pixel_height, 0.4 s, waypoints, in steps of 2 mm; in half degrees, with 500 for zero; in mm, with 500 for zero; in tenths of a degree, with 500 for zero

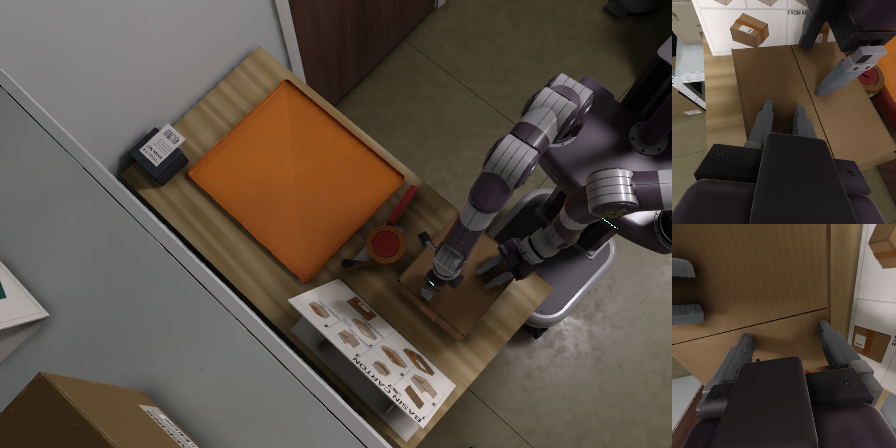R 152 1690 377, -4 100 -4, -70 -5 -71, 93. L 267 1686 382, -73 58 -35, -43 0 90, 31. Base. Camera 2649, -6 95 30, 100 7 0

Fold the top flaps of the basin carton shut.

R439281477499501500501 L481271487499486501563 B500500500
